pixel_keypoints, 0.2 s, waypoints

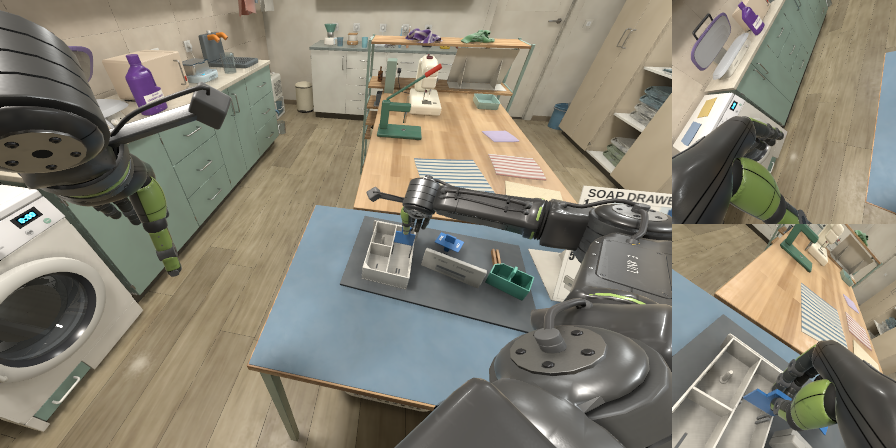R 197 12 760, 4 72 70, 29 -68 68, 1, tips 15 39 124, 22 55 125, 4 55 126, -13 49 122, -28 52 109. L -220 16 351, 0 75 66, 55 55 -63, 96, tips 15 12 123, 21 -106 124, 4 -106 125, -13 -107 122, -28 -104 102. Base. Camera 629, 0 -75 -66

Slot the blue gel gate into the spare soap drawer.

R576457506569510509569505501t501512495i499491497m500496498r500501500l500501500 L279387498337560499322482499 B500500500
